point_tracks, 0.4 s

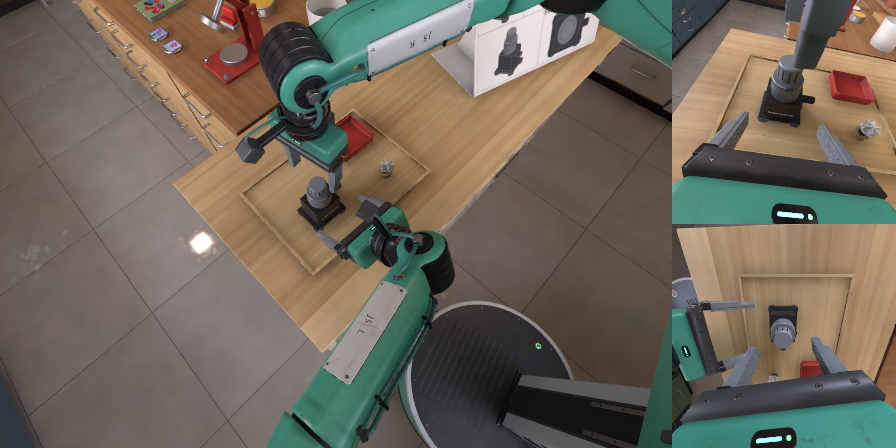R -38 -92 533, 2 40 92, -80 -55 26, 79. L 17 -11 597, -53 -32 78, 74 -63 24, 101. Base. Camera 615, -3 -39 -92
0: (305.5, 122.9, 0.423)
1: (335.8, 185.3, 0.521)
2: (291.8, 156.9, 0.546)
10: (383.9, 239.2, 0.503)
11: (365.6, 198.2, 0.612)
12: (320.6, 237.0, 0.583)
base: (0.000, 0.000, 0.000)

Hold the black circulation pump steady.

0: (309.6, 136.3, 0.446)
1: (333.3, 192.2, 0.545)
2: (299.4, 166.7, 0.568)
10: (369.8, 234.2, 0.525)
11: (350.9, 198.6, 0.631)
12: (314.7, 229.4, 0.607)
